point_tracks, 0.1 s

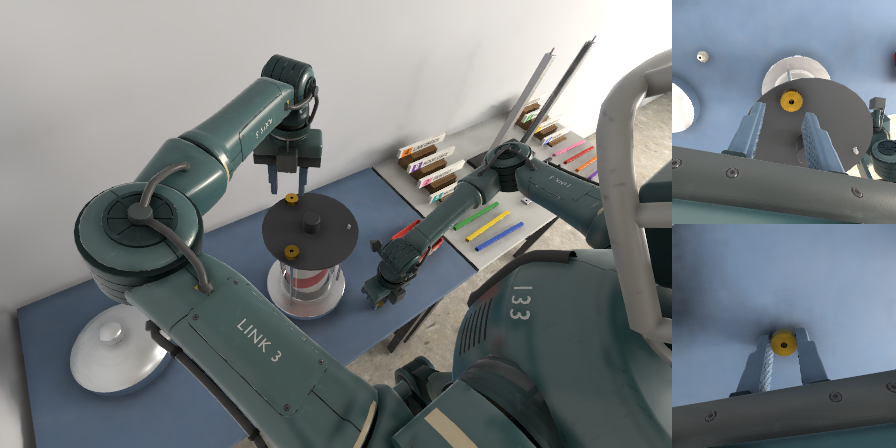R 107 195 829, -11 62 78, 83 -37 42, 25. L -91 -70 627, -12 62 77, 99 4 12, 40. Base. Camera 766, 11 -63 -77
0: (389.3, 277.0, 0.736)
1: (370.7, 304.7, 0.820)
2: (384.5, 296.3, 0.838)
10: (287.3, 133.7, 0.534)
11: (302.8, 187.0, 0.630)
12: (271.1, 185.3, 0.623)
base: (0.000, 0.000, 0.000)

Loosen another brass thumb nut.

0: (388.7, 277.9, 0.739)
1: (371.3, 304.9, 0.824)
2: (383.3, 297.5, 0.841)
10: (292.2, 136.2, 0.544)
11: (306.7, 189.0, 0.639)
12: (275.6, 186.1, 0.635)
